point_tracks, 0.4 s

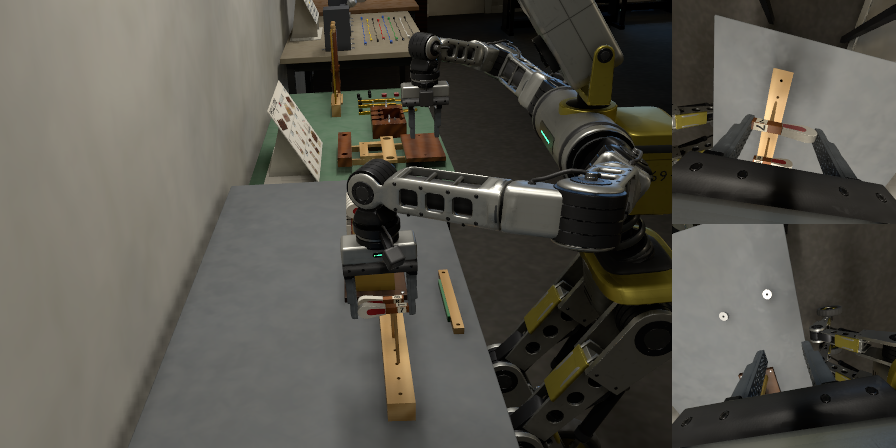R 218 -226 1632, 6 90 44, 100 -4 -4, 48. L 73 130 1037, 10 90 43, -100 8 5, 79. Base. Camera 1522, -6 -90 -43
0: (423.7, 83.1, 1.580)
1: (409.8, 132.1, 1.634)
2: (437.5, 130.7, 1.631)
10: (376.7, 238.3, 0.985)
11: (350.5, 308.7, 1.039)
12: (413.5, 303.9, 1.034)
base: (0.000, 0.000, 0.000)

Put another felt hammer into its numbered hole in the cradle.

0: (423.7, 83.2, 1.580)
1: (409.8, 132.1, 1.634)
2: (437.4, 130.7, 1.631)
10: (371.2, 171.8, 1.025)
11: (349.6, 242.6, 1.079)
12: (402.8, 238.5, 1.075)
